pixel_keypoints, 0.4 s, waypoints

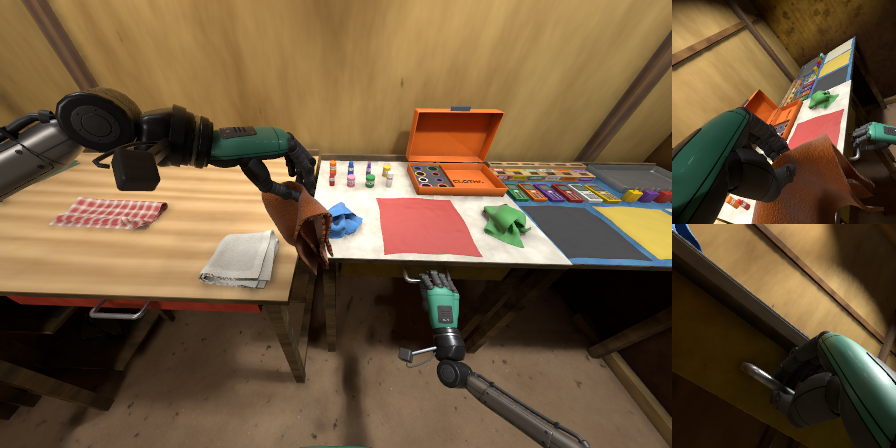R 246 163 632, 3 -29 96, 0 -96 -29, 6, tips 16 38 123, 22 58 124, 4 59 123, -12 59 121, -27 59 109. L -58 -49 355, 38 55 74, -81 59 -2, 5, tips 15 -41 122, 19 -62 126, 3 -61 125, -13 -55 123, -28 -56 109. Base. Head 0 32. Camera 1261, 0 -75 -66

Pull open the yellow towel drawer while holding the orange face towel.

R604632484586592485587584488t504528486i498486494m500496498r501496499l500501500 L411355497458458498468447498t505474487i501521492m501510496r500502499l500499500 B500500500 E500500
